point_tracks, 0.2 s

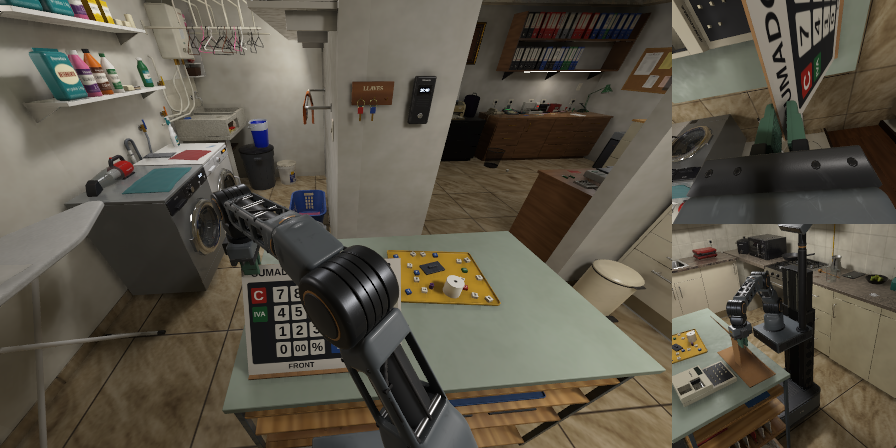R -216 112 606, 1 83 56, 8 55 -83, 11. Base. Camera 702, 0 -82 -57
0: (240.4, 228.4, 0.540)
1: (252.7, 262.3, 0.619)
2: (250.1, 270.6, 0.594)
base: (0.000, 0.000, 0.000)

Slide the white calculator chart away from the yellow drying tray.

0: (242.8, 229.1, 0.538)
1: (254.6, 264.1, 0.614)
2: (252.9, 269.7, 0.597)
